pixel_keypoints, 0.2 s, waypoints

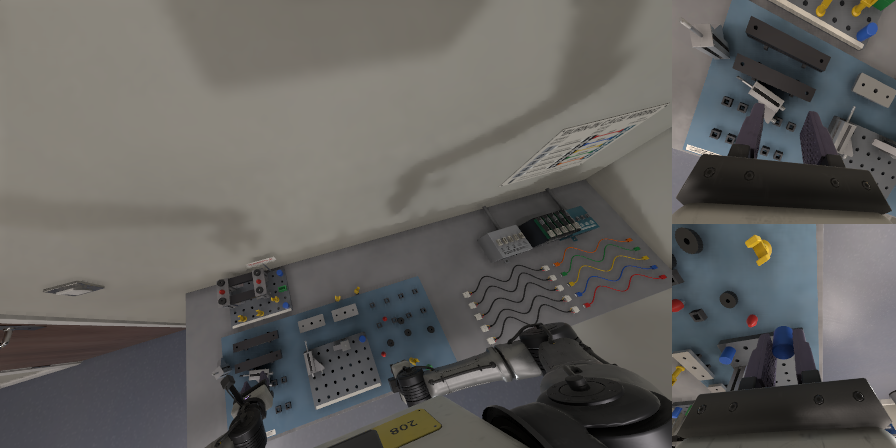R 208 501 739, 1 43 90, 28 86 -42, 23. L -246 493 692, -24 1 97, 86 -46 22, 44. Base. Camera 1010, 0 -43 -90

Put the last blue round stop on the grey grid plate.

R557748493547730488549740500 L393768510413722509394743507 B500500500
